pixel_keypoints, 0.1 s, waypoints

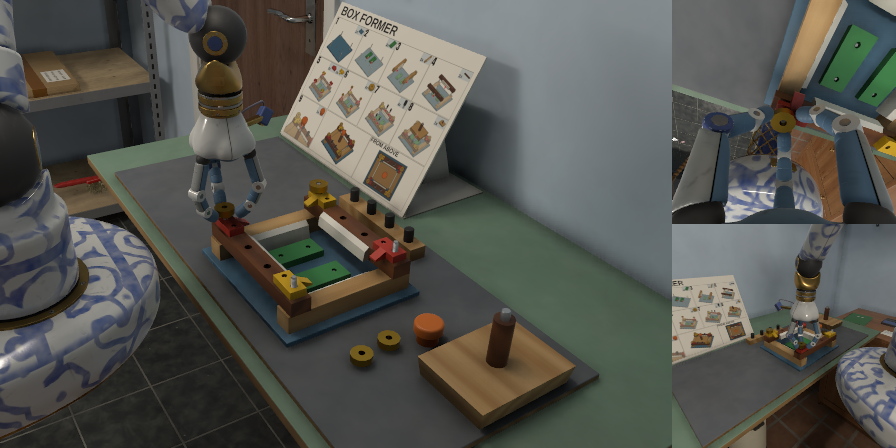R -163 -26 1028, -5 86 51, 41 48 -77, 31, tips 0 -22 145, 19 14 146, -21 13 146. Base. Camera 609, 3 -86 -51

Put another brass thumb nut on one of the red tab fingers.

R386359499376466489402478510t500501500i500500500m500500500 B500500500
